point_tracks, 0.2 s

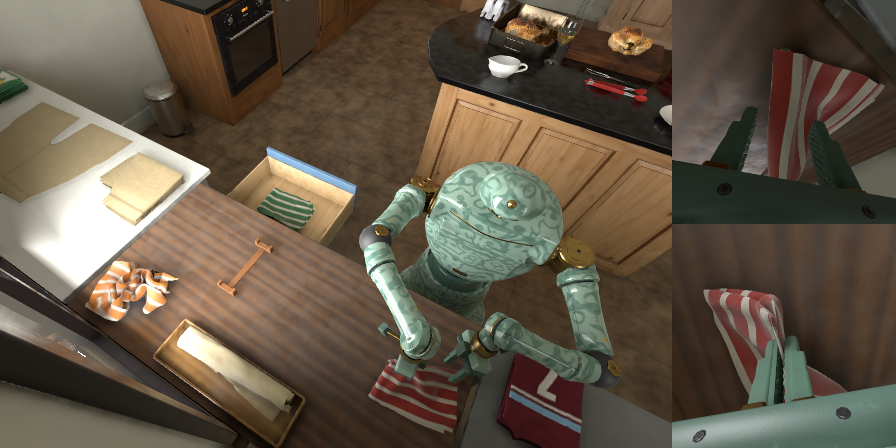R 187 392 974, -3 61 79, 42 -71 57, 4. L 332 419 1008, -45 70 55, -3 61 -79, 48. Base. Camera 1920, 2 -58 -81
0: (411.1, 350.2, 0.879)
1: (400.9, 368.2, 0.967)
2: (403.6, 360.1, 0.981)
10: (478.6, 347.4, 0.942)
11: (453.3, 379.9, 0.981)
12: (447.8, 357.7, 1.035)
base: (0.000, 0.000, 0.000)

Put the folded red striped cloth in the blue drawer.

0: (411.1, 350.1, 0.879)
1: (400.8, 368.5, 0.966)
2: (403.7, 359.7, 0.981)
10: (473.8, 350.7, 0.953)
11: (448.9, 382.7, 0.992)
12: (443.8, 360.6, 1.047)
